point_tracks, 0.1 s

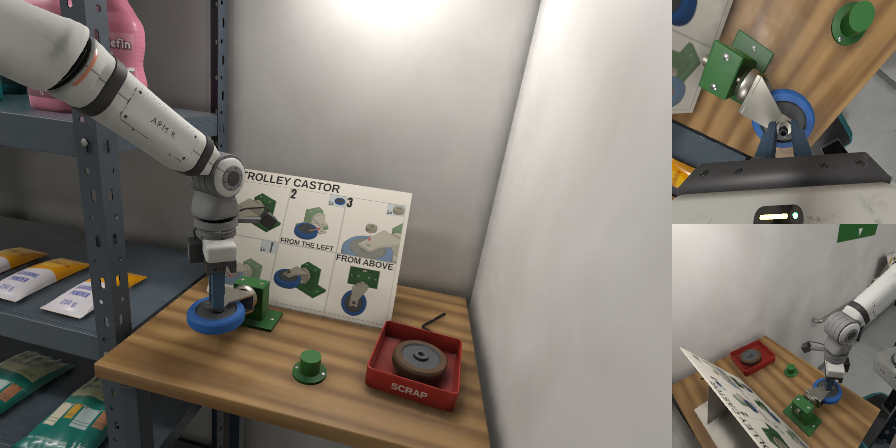R -212 130 704, -10 94 32, 41 33 -85, 19. Base. Camera 469, 10 -94 -32
0: (215.5, 233.4, 0.665)
1: (213.8, 291.2, 0.720)
2: (217.3, 302.2, 0.687)
base: (0.000, 0.000, 0.000)

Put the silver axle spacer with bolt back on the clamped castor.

0: (215.4, 234.6, 0.666)
1: (213.1, 290.4, 0.727)
2: (217.8, 305.5, 0.681)
